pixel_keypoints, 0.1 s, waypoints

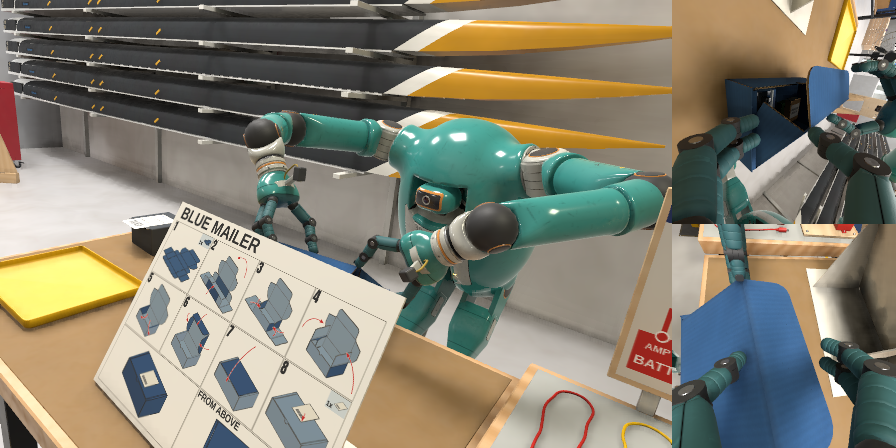R -79 43 827, 28 92 -26, -66 -1 -75, 81, tips 0 -51 146, 12 48 147, -12 47 147. L 63 97 789, -69 39 61, -49 -87 1, 53, tips 0 35 145, 12 -35 146, -12 -34 146. Base. Camera 465, 10 -95 -29

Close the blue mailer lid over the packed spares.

R439447500474533497435536502t500503500i500500500m500500500 L590545503527559504543602503t500492499i500506500m500506500 B500500500
